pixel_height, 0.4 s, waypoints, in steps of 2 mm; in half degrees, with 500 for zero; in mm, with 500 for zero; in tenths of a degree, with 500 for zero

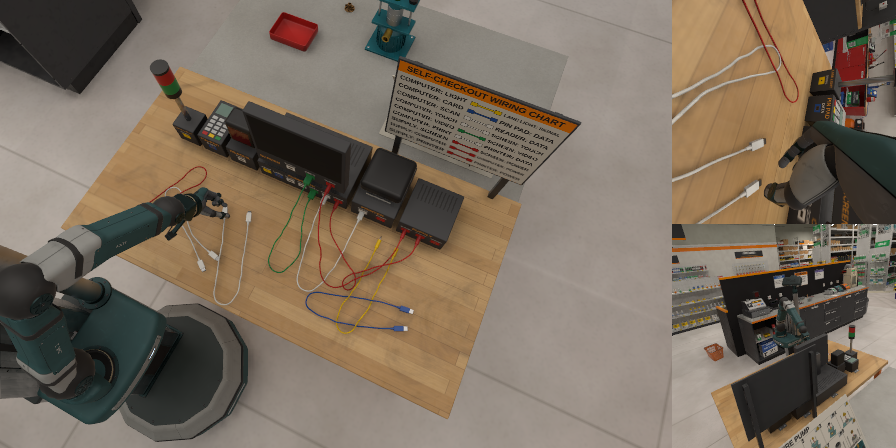R -337 1157 475, 61 79 -4, -31 28 91, 15, tips 15 25 125, 15 68 125, 6 43 74. Base. Camera 2088, 0 94 35, 100 0 0

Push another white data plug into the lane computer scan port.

R226211463516529513499i500500500m500500500 B500500500
